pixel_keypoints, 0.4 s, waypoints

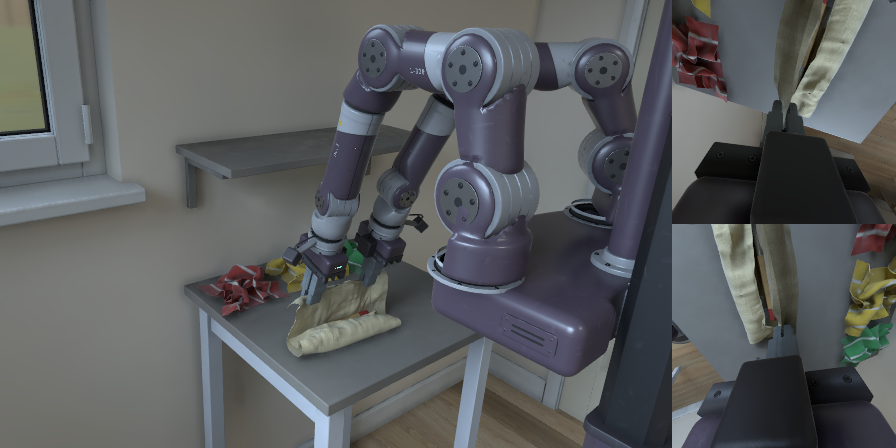R 67 114 1185, -22 81 54, -59 -56 59, 2. L -48 138 1103, -23 81 54, 58 56 -59, 9. Base. Camera 1407, 5 -94 -35

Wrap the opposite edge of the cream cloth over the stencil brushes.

R556522486540591492535584488 L498544485485619492479608486 B499500500
